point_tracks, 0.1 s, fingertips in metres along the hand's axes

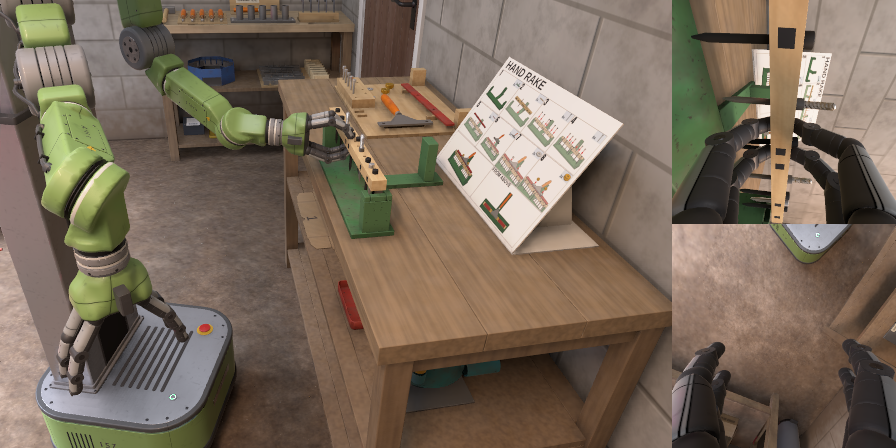R -288 173 735, -4 84 54, 75 -33 57, 126, tips 18 -74 147, 18 74 147, -18 74 147, -18 -74 147. L 28 -193 1213, 100 8 5, 9 -86 -50, 13, tips 18 13 144, 18 -16 145, -18 -19 146, -18 12 144. Base. Camera 1399, 4 -84 -54
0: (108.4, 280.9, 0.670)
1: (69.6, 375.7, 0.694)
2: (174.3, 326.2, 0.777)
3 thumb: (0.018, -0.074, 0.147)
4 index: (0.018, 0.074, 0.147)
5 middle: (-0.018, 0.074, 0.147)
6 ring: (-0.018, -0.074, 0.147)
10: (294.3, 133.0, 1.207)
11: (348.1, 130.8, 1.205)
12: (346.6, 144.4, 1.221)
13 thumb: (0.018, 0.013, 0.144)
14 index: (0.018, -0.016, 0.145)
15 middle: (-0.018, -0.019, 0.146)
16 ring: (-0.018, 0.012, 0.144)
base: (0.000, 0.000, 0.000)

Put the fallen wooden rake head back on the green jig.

0: (108.3, 281.0, 0.670)
1: (69.5, 375.9, 0.693)
2: (174.1, 326.4, 0.776)
10: (294.2, 132.5, 1.207)
11: (347.8, 132.9, 1.207)
12: (346.8, 141.5, 1.217)
13 thumb: (0.018, -0.015, 0.127)
14 index: (0.018, 0.029, 0.114)
15 middle: (-0.018, 0.029, 0.113)
16 ring: (-0.018, -0.028, 0.115)
